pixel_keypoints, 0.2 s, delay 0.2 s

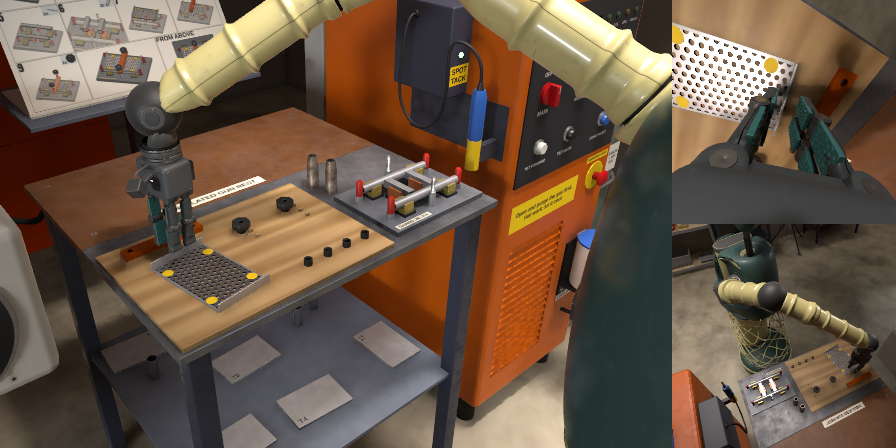R -283 18 1116, 1 86 51, -76 -33 56, 27. Camera 646, -1 -86 -52

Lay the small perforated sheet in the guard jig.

R330427502348525502332511502
